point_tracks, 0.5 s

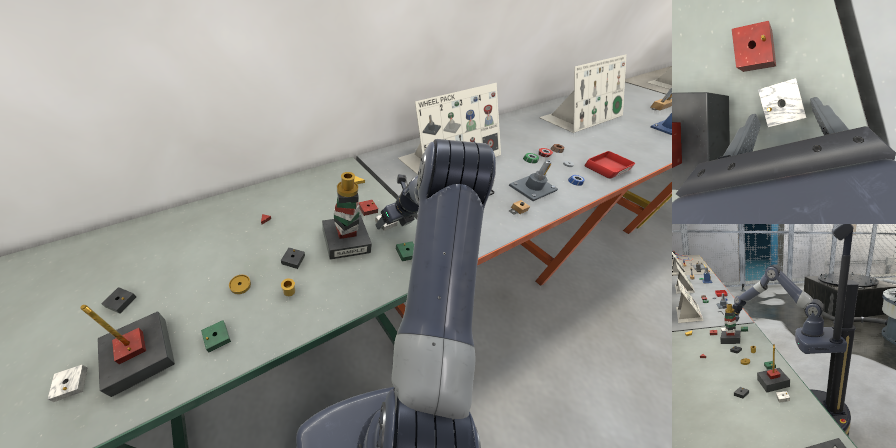R 179 -9 973, -21 35 91, 89 -32 32, 75. Base. Camera 705, 0 -71 -71
0: (404.0, 205.9, 0.863)
1: (376.7, 225.0, 0.958)
2: (400.4, 215.9, 0.989)
base: (0.000, 0.000, 0.000)

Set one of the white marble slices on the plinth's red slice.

0: (402.8, 207.0, 0.871)
1: (383.6, 222.8, 0.976)
2: (392.1, 219.6, 0.987)
